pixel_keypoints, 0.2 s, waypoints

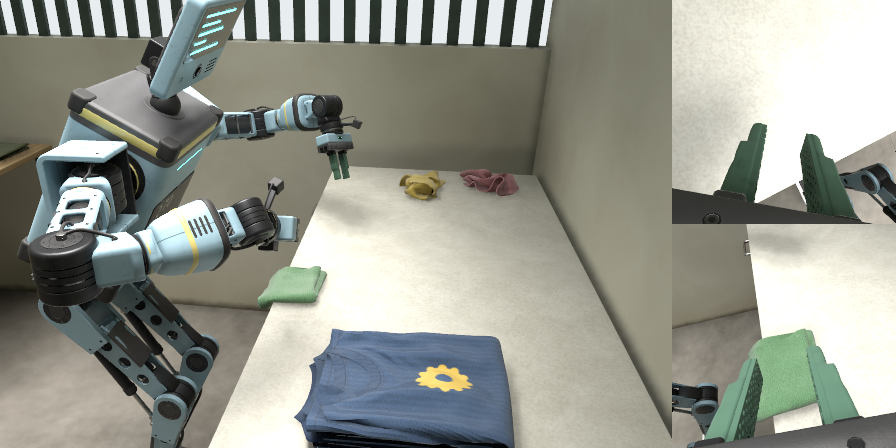R -113 20 1244, 20 11 97, 98 4 -20, 36. L 17 -145 1710, 21 98 -2, -65 12 -75, 28. Base. Camera 1540, 0 -91 -41

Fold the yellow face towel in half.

R429502501434511501459513501 L496367501499426501510425501 B509527500
